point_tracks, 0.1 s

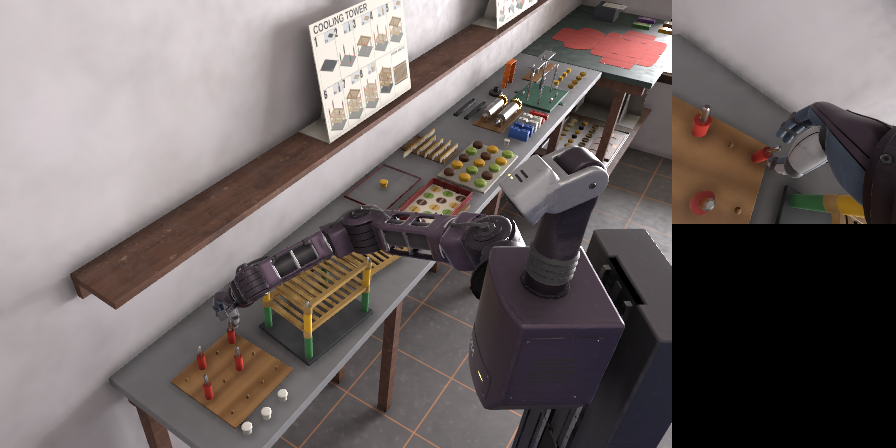R -249 224 1360, -1 79 61, -70 -44 57, 28, tips 13 19 104, 20 59 105, 5 60 105, -8 34 55, -17 33 50. Base. Camera 1090, 1 -79 -61
0: (222.3, 281.4, 1.286)
1: (234.2, 324.7, 1.346)
2: (222.0, 313.7, 1.373)
3: (0.013, 0.019, 0.104)
4: (0.020, 0.059, 0.105)
5: (0.005, 0.060, 0.105)
6: (-0.008, 0.034, 0.055)
7: (-0.017, 0.033, 0.050)
base: (0.000, 0.000, 0.000)

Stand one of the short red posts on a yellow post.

0: (223.3, 289.6, 1.303)
1: (235.0, 332.0, 1.363)
2: (222.9, 321.0, 1.390)
3: (0.013, 0.019, 0.105)
4: (0.021, 0.059, 0.105)
7: (-0.018, 0.033, 0.049)
